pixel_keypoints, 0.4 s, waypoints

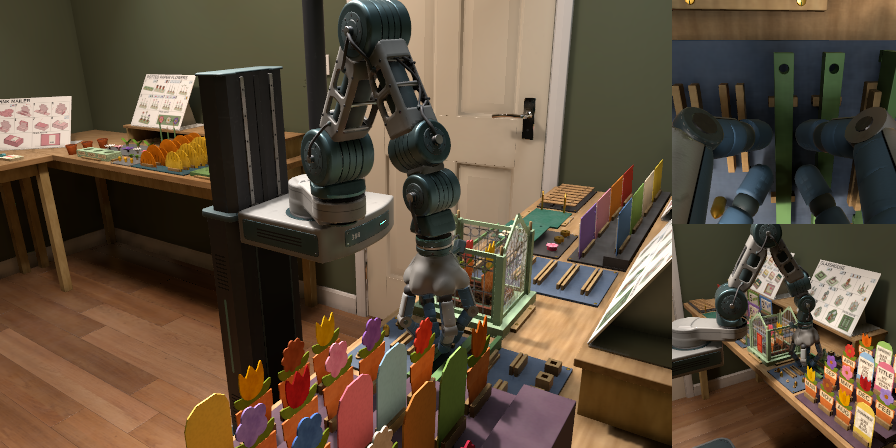R 180 197 992, 10 95 29, 15 27 -95, 32, tips 0 -25 157, 25 0 157, 0 26 157, -25 0 157. Base. Camera 552, -4 -95 -32

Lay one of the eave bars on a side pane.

R598584506595667508606690503t500500500i500500500m500500500r500500500 B500500500
